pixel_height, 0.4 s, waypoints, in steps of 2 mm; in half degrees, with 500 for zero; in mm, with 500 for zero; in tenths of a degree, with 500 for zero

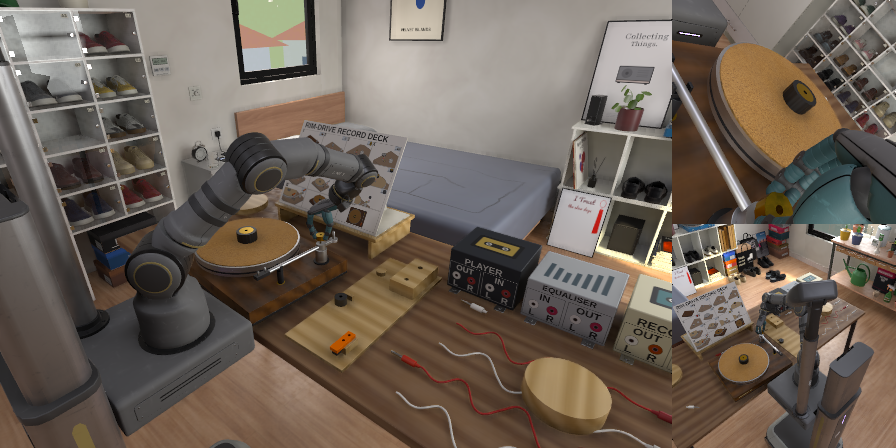R -52 499 945, -2 100 -2, -90 -1 44, 16, tips 13 25 104, 17 52 106, 3 55 105. Base. Camera 1417, -1 44 90, 100 2 0

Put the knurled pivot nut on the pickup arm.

R319236456499500500485t502520493i499485495m500494498 B500500500
